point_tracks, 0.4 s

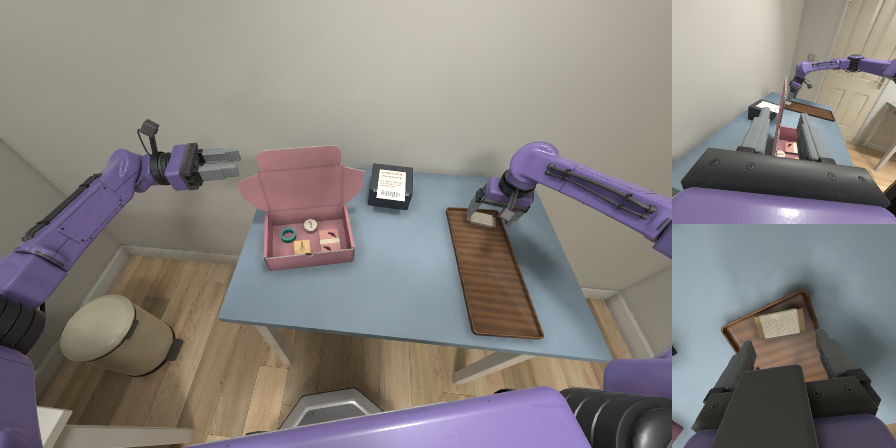R 412 -23 742, 4 49 87, 95 24 -18, 87. L -222 -132 595, 99 -11 9, 14 79 -59, 39. Base. Head -8 53. Camera 634, 0 -60 -80
0: (511.2, 187.5, 0.637)
1: (467.6, 209.7, 0.752)
2: (509.6, 219.0, 0.732)
10: (173.8, 166.6, 0.584)
11: (230.8, 171.0, 0.578)
12: (233.0, 152.8, 0.612)
base: (0.000, 0.000, 0.000)
head: (-0.139, 0.926)

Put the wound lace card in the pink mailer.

0: (502.5, 191.3, 0.671)
1: (461.6, 216.4, 0.777)
2: (502.0, 225.7, 0.758)
10: (173.8, 166.6, 0.585)
11: (230.7, 171.0, 0.578)
12: (232.9, 152.8, 0.613)
